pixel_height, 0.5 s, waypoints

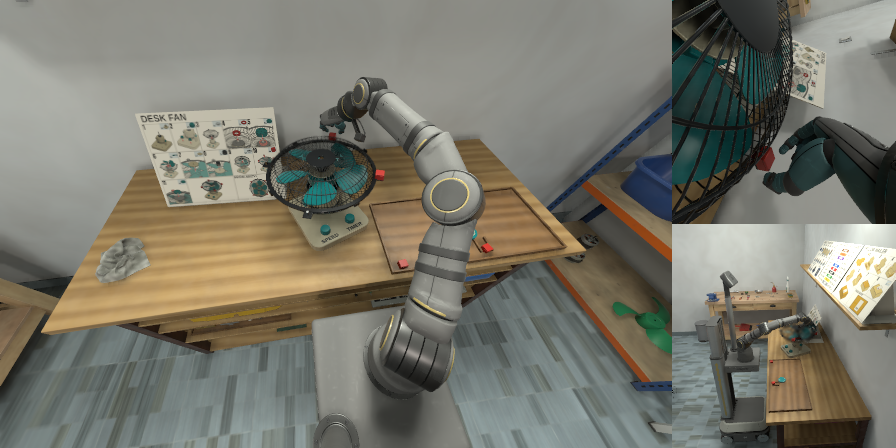R -8 385 666, 11 81 57, -98 -2 21, 19, tips 13 18 104, 13 61 105, 5 37 62. Base. Head -9 53. Camera 606, 0 80 61, 100 0 0

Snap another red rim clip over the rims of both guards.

R370137240485569508499t500500500i500500500m500500500
